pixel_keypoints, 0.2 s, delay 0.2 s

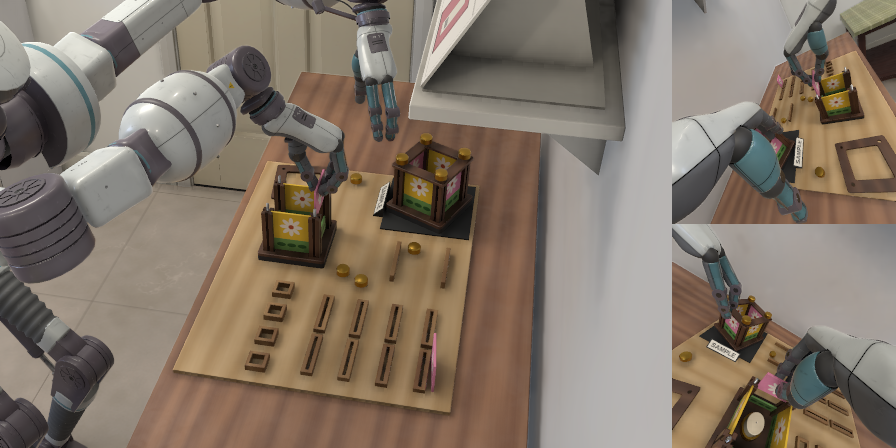R -29 -74 1628, 6 76 64, 97 10 -21, 0, tips 22 47 153, 33 66 155, 10 67 154. L 69 -217 1794, -1 79 61, -28 -59 76, 119, tips 21 14 152, 30 -130 154, 6 -130 154. Base. Camera 1114, 0 -78 -62

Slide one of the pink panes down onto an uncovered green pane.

R478370509478451509488452509t502515495i498492497m498494497 L536252500 B500500500
